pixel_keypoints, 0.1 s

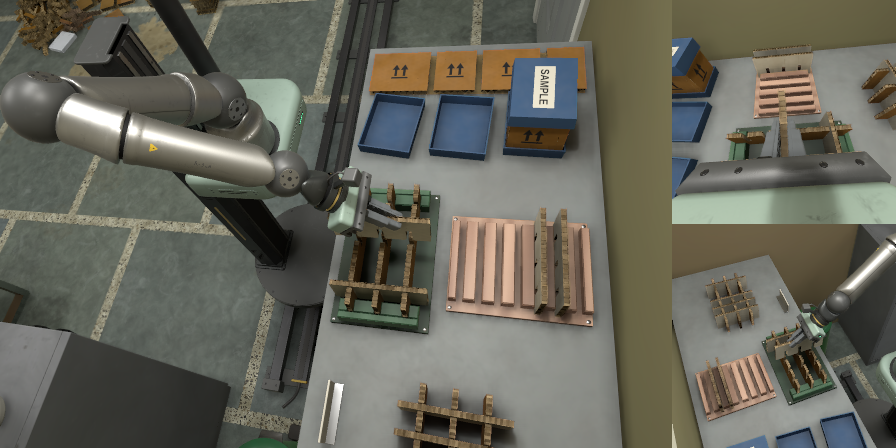R 106 -7 855, 85 34 40, -17 90 -41, 9. Camera 1797, -21 -44 -88

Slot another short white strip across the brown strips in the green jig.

R501460504557486503555503505
